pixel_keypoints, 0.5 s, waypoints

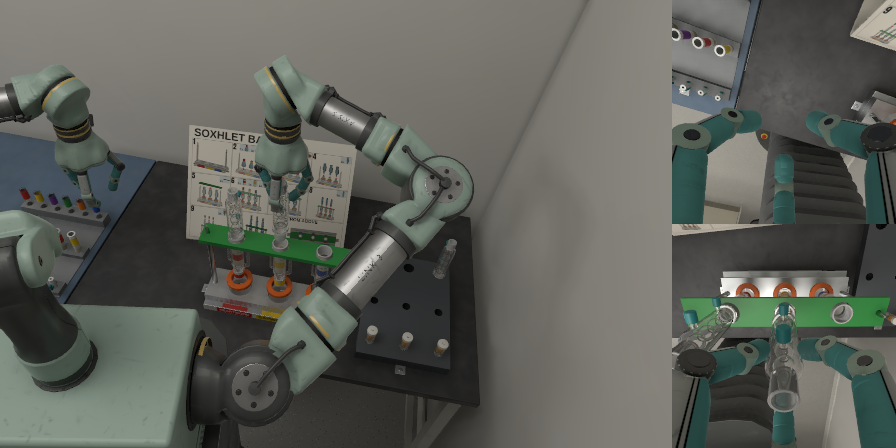R -104 -51 899, -10 66 74, 77 53 -36, 27, tips 0 -22 146, 19 11 146, -19 11 147. L -499 -69 992, -10 66 74, 75 -44 49, 44, tips 0 30 147, 26 -15 147, -26 -15 147. Base. Camera 1008, 10 -67 -74

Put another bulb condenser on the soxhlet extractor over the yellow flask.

R446392507439458503451471509t500505498i492496497m508496497 L245383500278440502245460498t500500500i500500500m500500500 B500500500
